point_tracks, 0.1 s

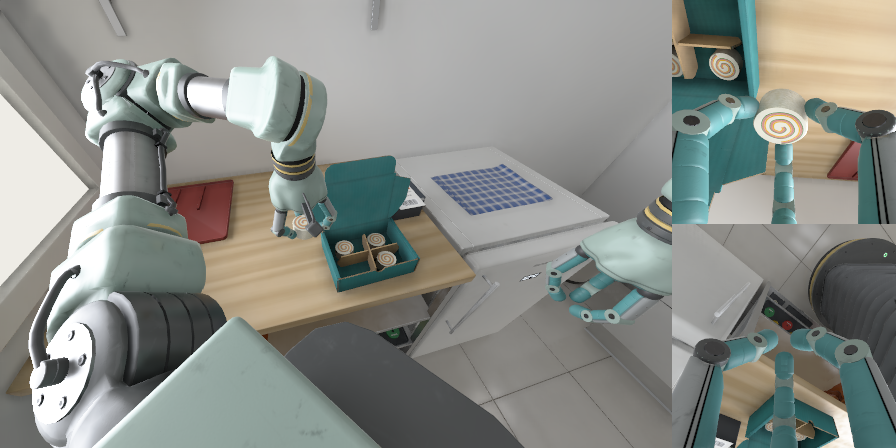R 369 116 348, 1 73 69, -92 28 -28, 14, tips 0 -15 146, 13 8 147, -13 8 147. L -67 -1 450, -5 55 84, -64 63 -45, 44, tips 0 29 147, 28 -17 146, -25 -14 146. Base. Head 36 44. Camera 1332, 0 -72 -70
0: (645.5, 247.9, 0.265)
1: (579.2, 294.0, 0.352)
2: (565.7, 302.2, 0.343)
3: (0.000, -0.015, 0.146)
4: (0.013, 0.008, 0.147)
5: (-0.013, 0.008, 0.147)
10: (296.1, 180.1, 0.350)
11: (290.2, 232.7, 0.435)
12: (312.7, 212.7, 0.464)
13: (0.000, 0.029, 0.147)
14: (0.028, -0.017, 0.146)
15: (-0.025, -0.014, 0.146)
base: (0.000, 0.000, 0.000)
head: (0.632, 0.769)

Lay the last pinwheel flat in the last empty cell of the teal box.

0: (645.2, 247.7, 0.265)
1: (579.2, 293.8, 0.353)
2: (565.5, 302.1, 0.343)
10: (336.7, 194.5, 0.356)
11: (325.6, 241.7, 0.444)
12: (341.9, 226.6, 0.466)
13: (0.000, 0.025, 0.145)
14: (0.024, -0.014, 0.145)
15: (-0.021, -0.012, 0.145)
head: (0.631, 0.769)
